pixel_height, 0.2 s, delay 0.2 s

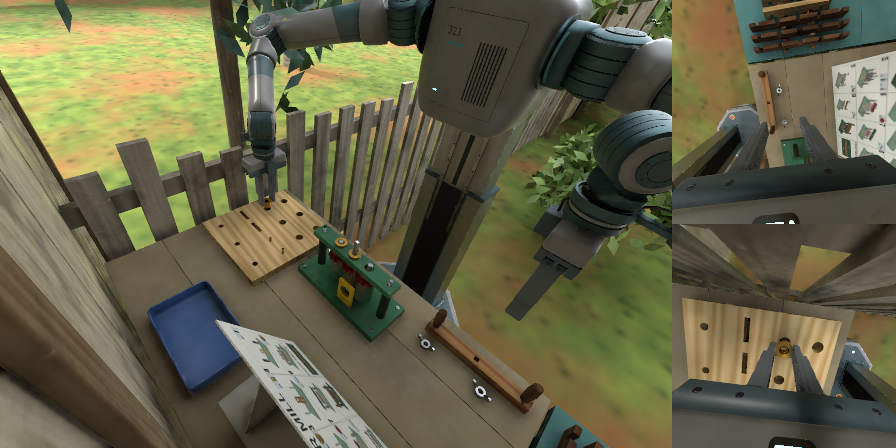R -176 642 835, 0 100 -1, 74 1 68, 30. L 337 388 293, 0 100 0, -74 0 -68, 58. Base. Camera 683, 6 66 75, 100 -9 0

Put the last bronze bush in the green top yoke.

R283196098500500500470 L525297295 B500500500
